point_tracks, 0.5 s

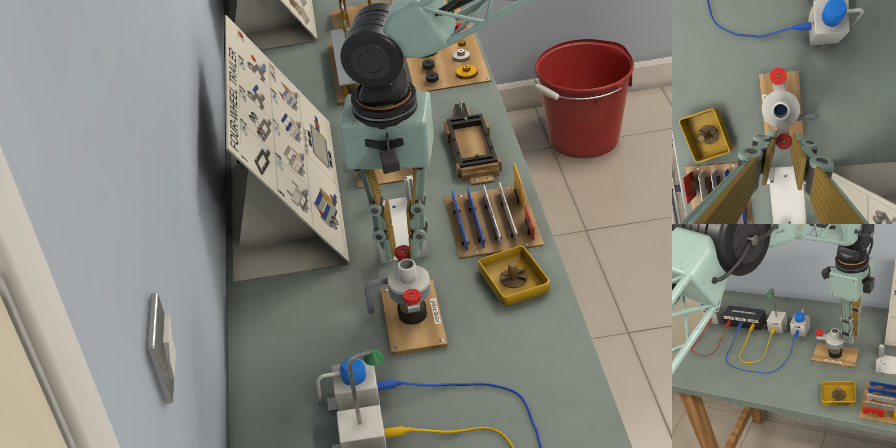R 99 25 1684, 13 77 62, -98 1 19, 24. Camera 1196, -14 -77 -62
0: (392.7, 176.2, 1.609)
1: (415.3, 239.7, 1.680)
2: (386.1, 240.1, 1.688)

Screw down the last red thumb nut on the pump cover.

0: (392.3, 176.5, 1.609)
1: (404.6, 243.2, 1.677)
2: (396.2, 237.2, 1.690)
